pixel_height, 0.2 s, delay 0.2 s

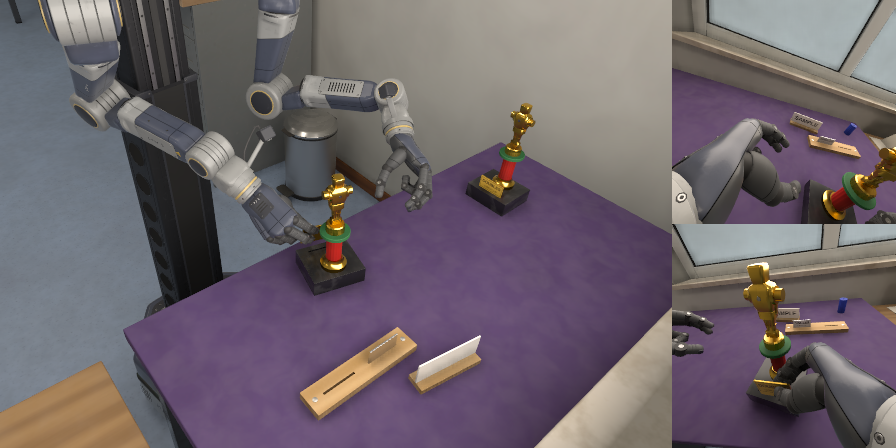R -21 686 780, 60 74 30, 44 0 -90, 0, tips 15 40 124, 24 53 125, 7 53 125, -10 42 56, -22 41 51. L 147 633 827, -43 57 -70, -85 0 53, 52, tips 15 -13 124, 24 -80 126, 6 -80 125, -10 -40 66, -21 -39 60. Base. Camera 774, 3 65 76, 100 -5 0

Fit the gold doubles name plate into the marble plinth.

R315233080500502499500t502512496i498494497m499494497r500500500l500500500 L395197141500500500501t500500501i500500500r500500500l500500500 B500500500
